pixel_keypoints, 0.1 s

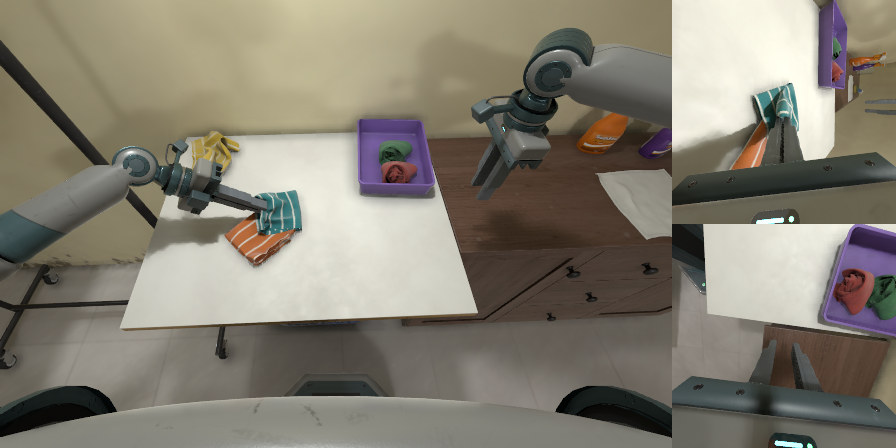R 307 -77 625, 0 56 83, -3 -83 56, 29. L -182 -42 713, 77 25 59, 62 -51 -59, 3. Base. Head 0 56. Camera 1444, 0 -56 -83

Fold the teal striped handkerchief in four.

R671378500 L374451507427469501422479507 B500500500 E501499
